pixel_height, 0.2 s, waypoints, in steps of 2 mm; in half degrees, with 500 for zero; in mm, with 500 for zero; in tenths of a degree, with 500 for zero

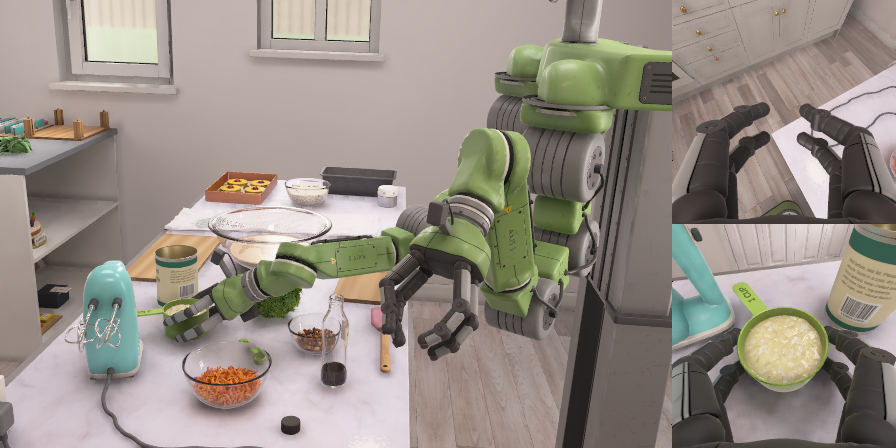R -262 580 1213, -82 53 22, 26 0 96, 81, tips 19 -51 147, 18 47 146, -18 47 147, -18 -47 146. L 101 365 732, -42 71 -57, -81 0 59, 31, tips 18 24 147, 18 -23 147, -18 -24 147, -18 23 147. Base. Camera 1519, 1 30 95, 100 -3 0

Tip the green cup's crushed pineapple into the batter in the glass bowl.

R188317469501502500485t500503501i500489500m500490500r500510500 L412335577500500500499t500500500i500500500m500499500r500500500 B500500500
